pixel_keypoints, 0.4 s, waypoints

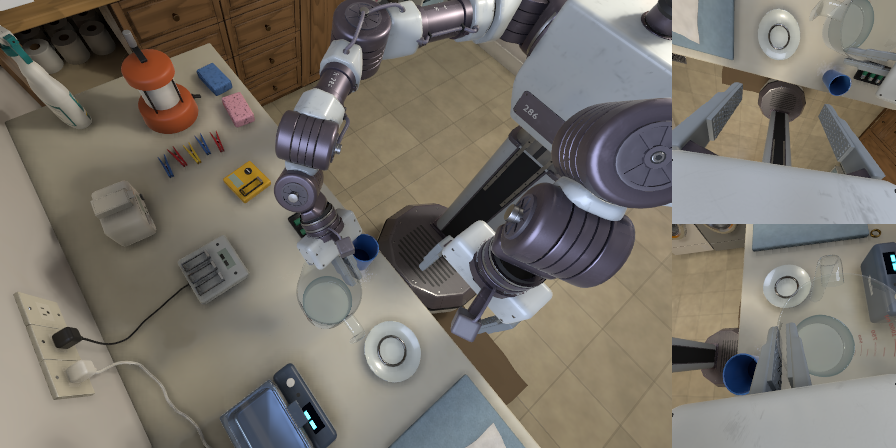R 38 113 638, 43 78 45, -69 61 -40, 8. L 175 102 485, -7 41 91, -59 -75 29, 104. Camera 760, 7 -41 -91

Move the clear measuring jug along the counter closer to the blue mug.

R489529483525583493519596496 L659568499589554499648655500
